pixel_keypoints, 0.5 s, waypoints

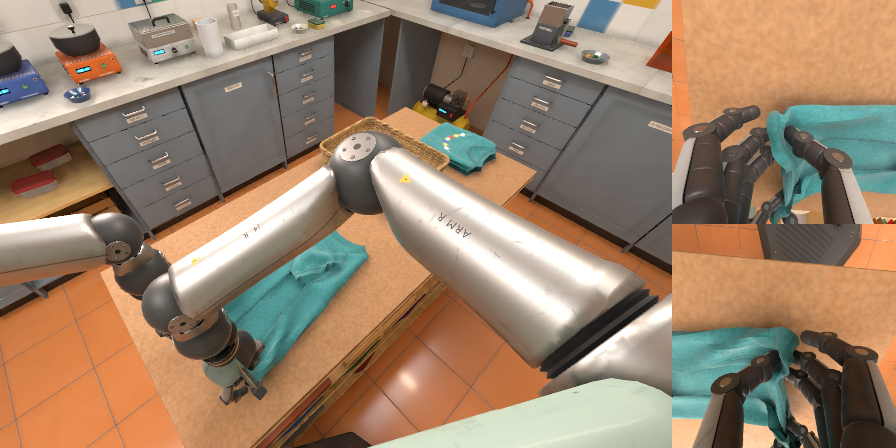R -180 292 623, 3 61 79, -62 63 -47, 3, tips 0 -12 144, 23 27 145, 0 9 147, -23 1 146. L -302 221 684, 4 62 78, 62 -63 47, 2, tips 0 8 144, 23 -35 146, 0 -12 148, -23 0 145. Base. Camera 721, 0 -65 -76

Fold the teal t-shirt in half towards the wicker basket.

R400650465419683463411693465t500514494i500500500m500487495r500491496 L346574470370615467364623470t500484493i500502500m500516495r500506497 B500500500
